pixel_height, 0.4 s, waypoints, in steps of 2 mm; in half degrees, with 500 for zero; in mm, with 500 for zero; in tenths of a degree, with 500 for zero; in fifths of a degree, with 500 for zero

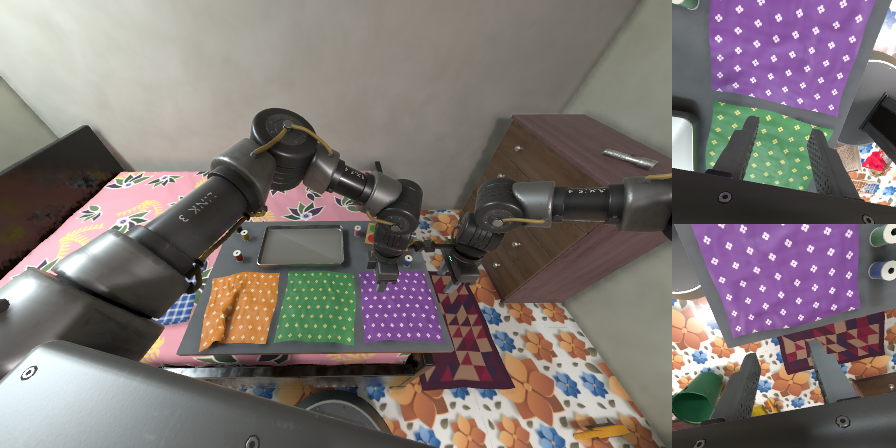R 309 572 318, 0 100 0, 1 0 100, 47. L 122 572 320, 0 100 0, -1 0 -100, 47. Base. Head 12 47. Camera 1497, 0 73 68, 100 0 0

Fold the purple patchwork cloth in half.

R432299401500499500500 L373299401500499500500 B500500500
